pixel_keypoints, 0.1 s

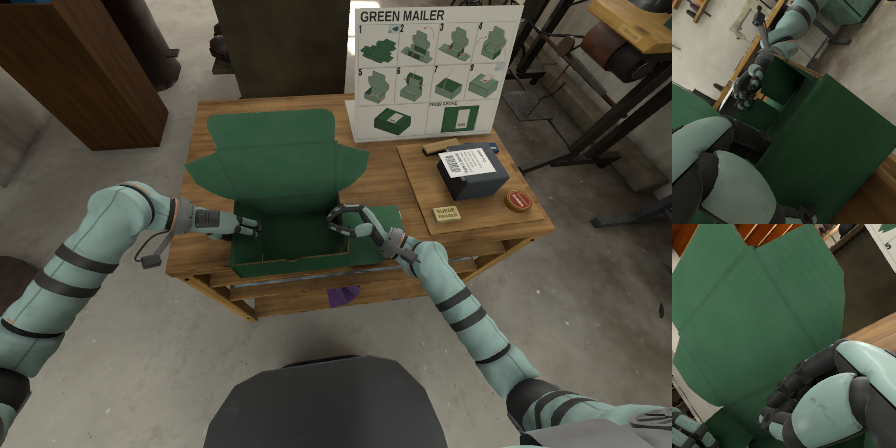R -8 0 530, -99 12 -4, -13 -95 29, 4, tips 17 35 102, 18 50 104, 4 52 104. L -198 27 550, 19 33 92, -97 19 13, 33, tips 13 -19 104, 18 -65 105, 4 -65 105. Base. Head -8 46. Camera 535, 4 -49 -87

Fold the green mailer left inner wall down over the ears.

R551489510496511505493488511t496492502i500502501m499502500 L373492508401522505412518513t501478493i500516497m500505498 B500500500 E501500
